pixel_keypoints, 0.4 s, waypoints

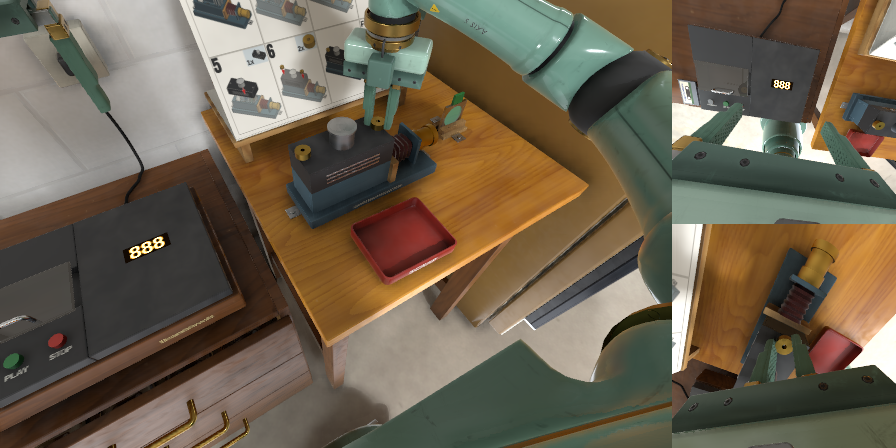R 70 -172 510, 0 58 81, 94 27 -19, 22. L -301 -110 311, 0 58 81, 89 -37 26, 110. Base. Camera 453, 0 -58 -81

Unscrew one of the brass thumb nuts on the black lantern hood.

R551224491535345478545339507 L101122495268309497129363497 B500500500
